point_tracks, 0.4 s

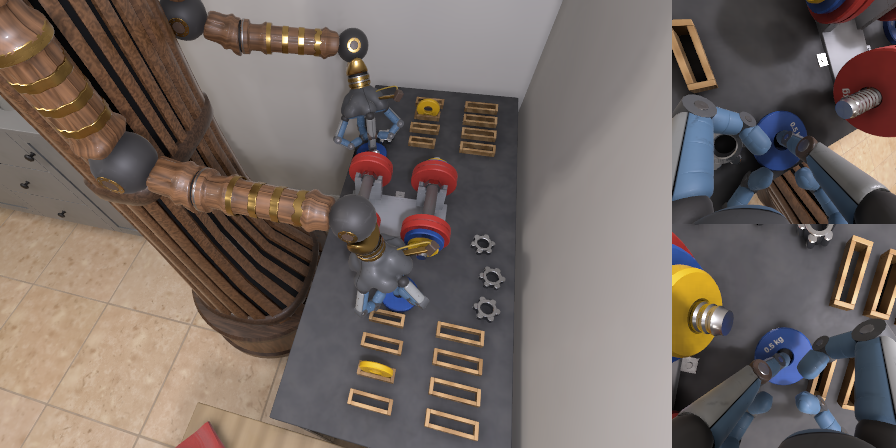R 134 149 846, 38 56 74, -67 72 -21, 16, tips 0 -1 179, 34 0 132, 0 34 132, -34 0 132. L 104 -210 1081, 22 89 41, 17 38 -91, 13, tips 0 -1 178, 34 0 132, 0 -34 132, -34 0 132. Base. Camera 1621, -9 -54 -84
0: (379.2, 263.5, 0.757)
1: (399.7, 283.3, 0.849)
2: (389.5, 295.2, 0.842)
3: (0.000, -0.001, 0.179)
4: (0.034, 0.000, 0.132)
5: (0.000, 0.034, 0.132)
6: (-0.034, 0.000, 0.132)
10: (363.4, 108.2, 1.032)
11: (372.7, 151.4, 1.066)
12: (369.8, 149.1, 1.097)
13: (0.000, -0.001, 0.178)
14: (0.034, 0.000, 0.132)
15: (0.000, -0.034, 0.132)
16: (-0.034, 0.000, 0.132)
base: (0.000, 0.000, 0.000)

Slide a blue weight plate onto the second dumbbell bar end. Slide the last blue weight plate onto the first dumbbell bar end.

0: (363.2, 260.7, 0.764)
1: (384.9, 280.8, 0.856)
2: (375.1, 292.2, 0.849)
3: (0.000, 0.000, 0.179)
6: (-0.034, 0.000, 0.133)
10: (364.8, 109.2, 1.030)
11: (374.3, 152.6, 1.063)
12: (371.0, 149.9, 1.097)
13: (0.000, 0.002, 0.180)
15: (0.000, -0.034, 0.133)
